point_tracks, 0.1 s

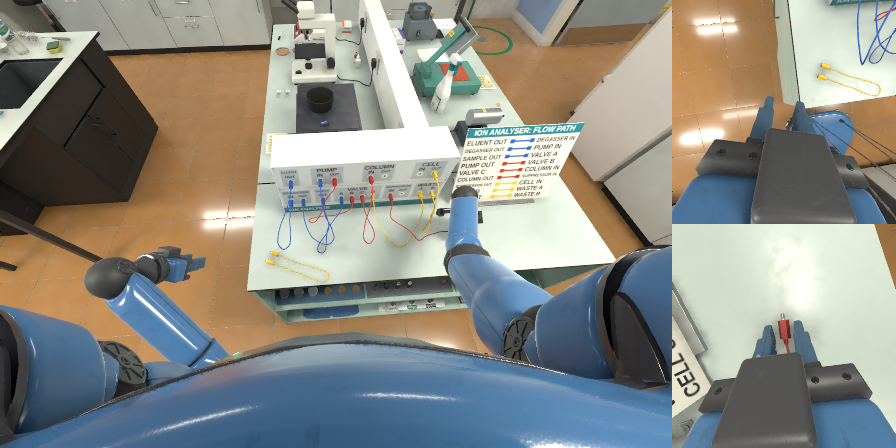R 513 30 967, 46 52 72, -18 85 -50, 28. L -386 101 685, 11 1 99, 97 19 -11, 30. Base. Camera 1669, 0 -50 -87
0: (466.1, 213.9, 0.880)
1: (468.1, 225.5, 0.979)
2: (469.2, 236.4, 0.955)
10: (157.3, 267.4, 0.566)
11: (201.4, 262.1, 0.682)
12: (184.8, 258.3, 0.688)
base: (0.000, 0.000, 0.000)

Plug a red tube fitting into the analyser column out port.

0: (466.0, 213.9, 0.880)
1: (468.3, 228.6, 0.972)
2: (468.8, 233.2, 0.962)
10: (157.4, 267.4, 0.566)
11: (201.4, 262.1, 0.682)
12: (184.8, 258.3, 0.688)
